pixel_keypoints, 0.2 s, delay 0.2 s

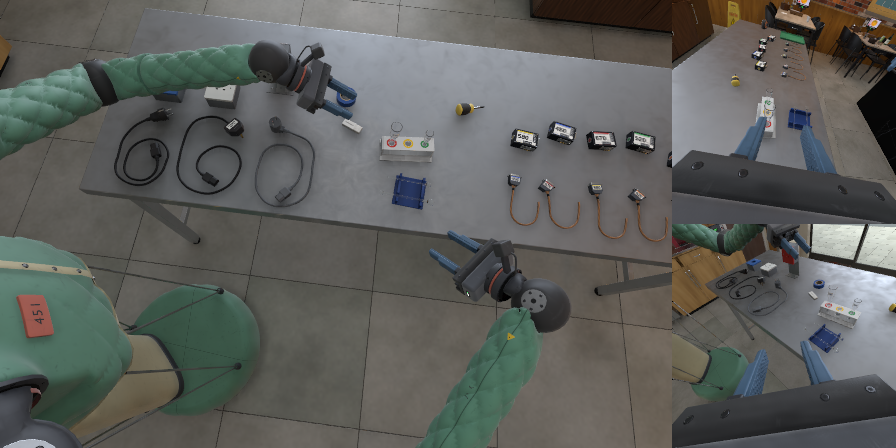R 224 45 762, -56 -44 71, 73 -67 16, 46. L 32 -289 894, 86 32 41, -20 93 -32, 48. Camera 995, 2 -30 -95

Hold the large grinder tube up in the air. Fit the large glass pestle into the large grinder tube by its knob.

R659514634603510618614478619 L498305572534353572539321569
